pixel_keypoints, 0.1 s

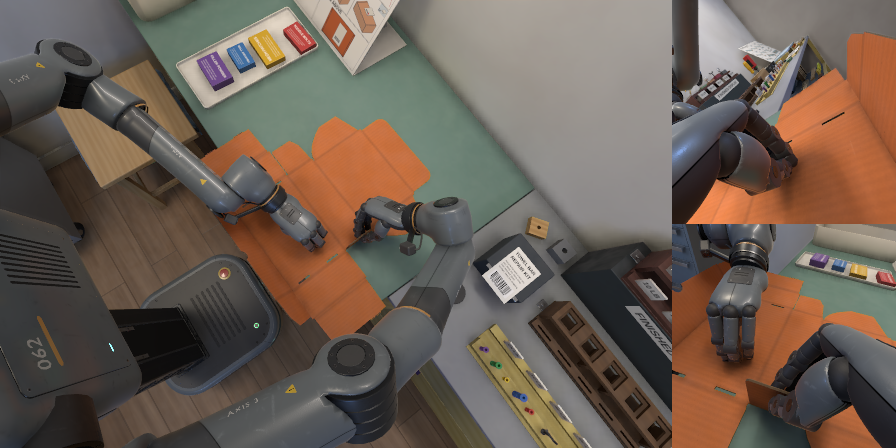R 59 21 773, -37 53 76, -60 -76 24, 1, tips 17 34 123, 24 50 124, 6 53 124, -13 52 123. L -64 46 808, 25 42 87, -76 -47 44, 0, tips 16 -50 120, 24 -55 126, 6 -55 124, -13 -51 121. Base. Camera 1595, 6 -23 -97

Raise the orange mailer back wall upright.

R554464503529514501526507499t500505499i500497499m500499499r500497499 L454498525467524525476532522t503489495i499515494m500507498r500500499 B500500500
